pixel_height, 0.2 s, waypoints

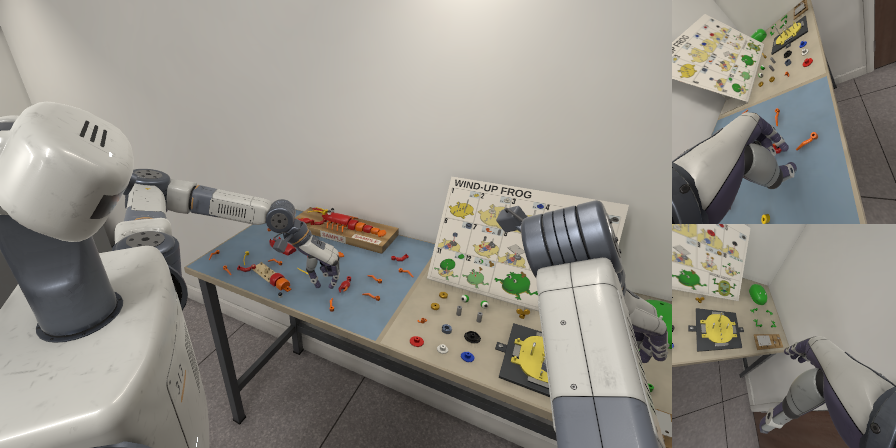R 314 396 364, 0 100 0, 96 0 29, 96, tips 15 -12 123, 21 106 124, 4 106 125, -13 107 122, -28 104 102. L -53 638 841, -1 100 -1, -99 -1 11, 10, tips 15 -29 124, 15 -64 125, 6 -43 74, -10 -40 66, -21 -39 60. Base. Camera 685, -2 48 88, 100 3 0

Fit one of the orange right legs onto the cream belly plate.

R587351289500500500500 L330286045501493500501t500500500i500500500m500500500r500500500l501500500 B500500500
